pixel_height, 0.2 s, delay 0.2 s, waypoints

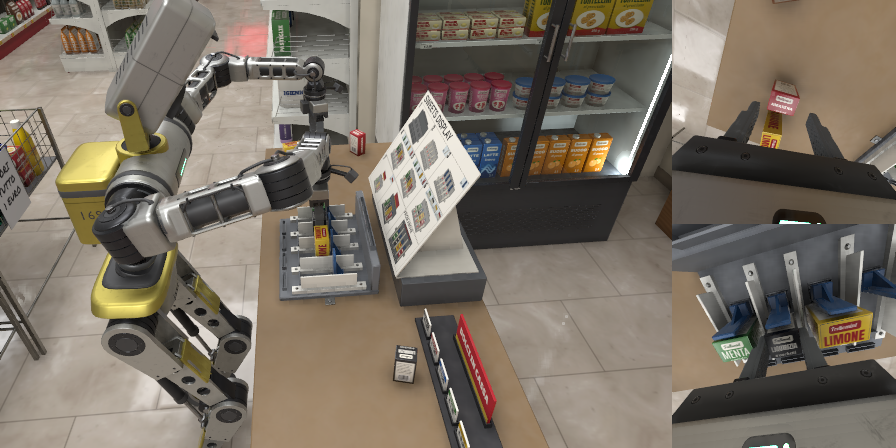R -50 747 1001, 0 100 1, 9 1 -100, 40. L -69 724 1427, 0 100 0, 33 0 -94, 66. Base. Camera 844, -1 61 79, 100 1 0

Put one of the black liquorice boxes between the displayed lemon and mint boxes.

R318219089499500500494 L315132120 B501500500
